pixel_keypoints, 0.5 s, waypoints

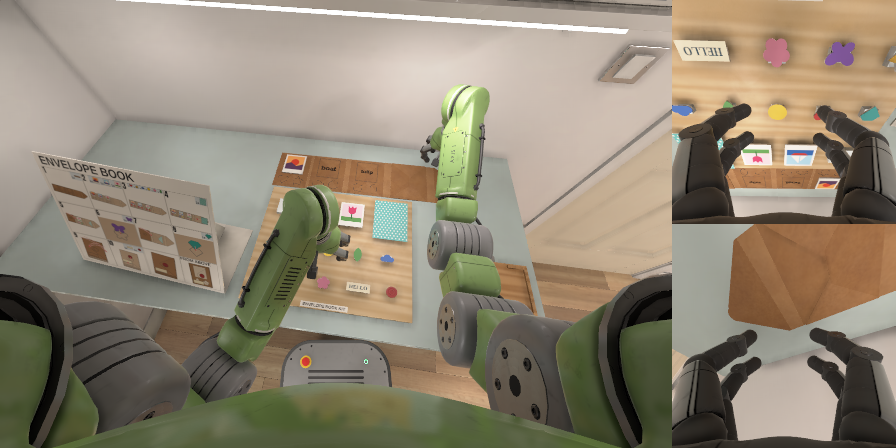R 324 -199 804, 19 22 96, -84 -47 27, 58, tips 18 -37 146, 18 37 146, -18 36 146, -18 -36 146. L -34 60 655, 3 32 95, -99 -12 7, 74, tips 18 45 147, 18 -45 147, -18 -45 147, -18 45 147. Base. Head 0 60. Camera 681, 0 -50 -87

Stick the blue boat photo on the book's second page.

R613372500617411498591394501t500500500i500500500m500500500r500500500 L477448646465465627500471628t500500500i500499500m500499500r500501500 B500500500 E500500
